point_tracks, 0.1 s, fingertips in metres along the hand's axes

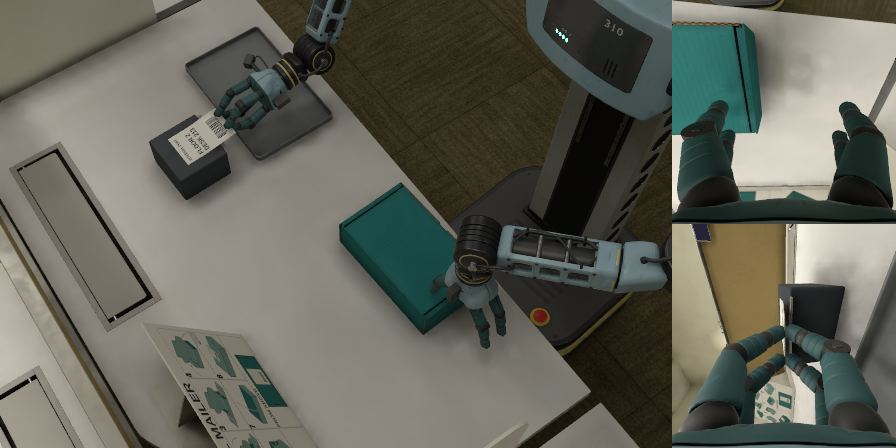R -218 -209 1812, -79 60 -12, 16 39 91, 0, tips 18 -5 131, 19 8 132, -19 8 131, -19 -5 131. L 225 145 1563, 5 52 85, 61 66 -44, 112, tips 18 66 131, 19 -66 131, -19 -66 131, -19 66 131. Base. Camera 2316, -2 -49 -87
0: (273.3, 82.3, 1.826)
1: (224.0, 115.2, 1.803)
2: (226.7, 120.2, 1.821)
3 thumb: (0.018, -0.005, 0.131)
4 index: (0.019, 0.008, 0.132)
5 middle: (-0.019, 0.008, 0.131)
6 ring: (-0.019, -0.005, 0.131)
10: (471.8, 274.3, 1.461)
11: (492.6, 334.8, 1.535)
12: (440.9, 280.9, 1.592)
13 thumb: (0.018, 0.066, 0.131)
14 index: (0.019, -0.066, 0.131)
15 middle: (-0.019, -0.066, 0.131)
16 ring: (-0.019, 0.066, 0.131)
base: (0.000, 0.000, 0.000)

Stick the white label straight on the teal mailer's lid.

0: (277.9, 68.3, 1.801)
1: (227.8, 101.4, 1.777)
2: (230.5, 106.6, 1.795)
3 thumb: (0.018, 0.008, 0.124)
4 index: (0.019, -0.010, 0.121)
5 middle: (-0.019, -0.010, 0.121)
6 ring: (-0.019, 0.014, 0.120)
10: (472.6, 273.7, 1.461)
11: (493.3, 334.2, 1.534)
12: (441.6, 280.4, 1.592)
